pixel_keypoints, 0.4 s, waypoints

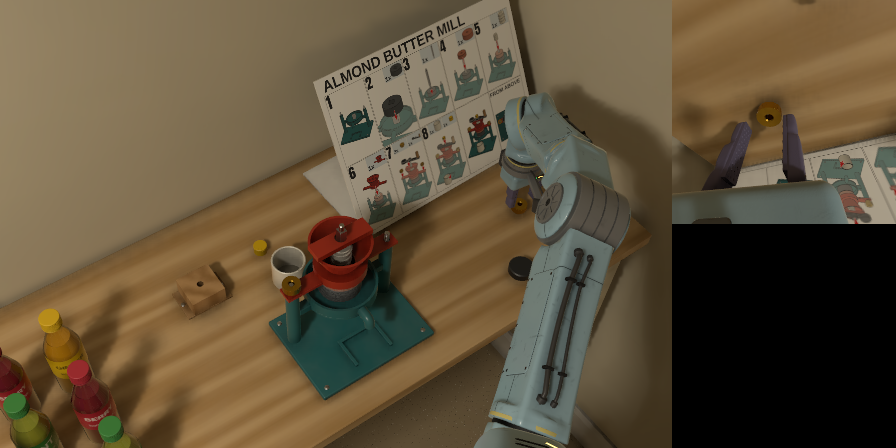R 316 -44 1591, 0 63 78, -90 34 -28, 37. Base. Camera 2062, 1 -62 -79

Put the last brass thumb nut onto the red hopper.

R684401506687461507660477507 B500500500
